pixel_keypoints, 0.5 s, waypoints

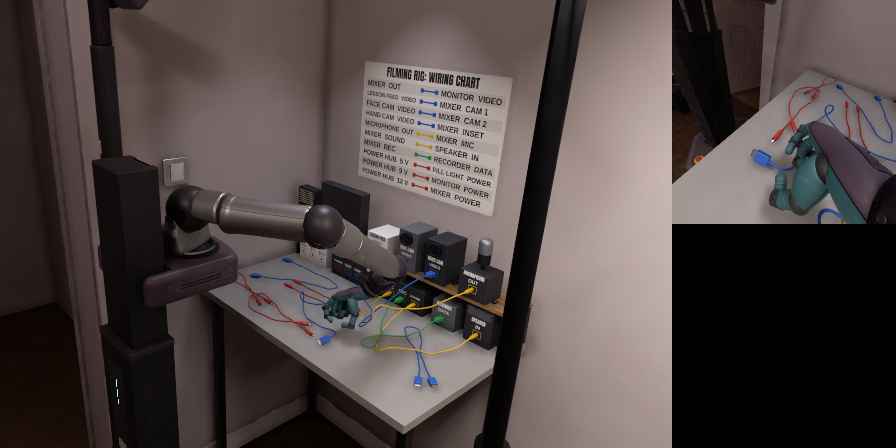R 2 292 1589, -29 96 0, -80 -24 54, 17, tips 17 24 106, 17 70 108, 6 43 75, -9 40 66, -21 39 60. Base. Camera 858, 5 -94 -34

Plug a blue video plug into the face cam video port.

R501613495494676494482668500t500500500i500500500m499500500r500500499l500500500 B500500500
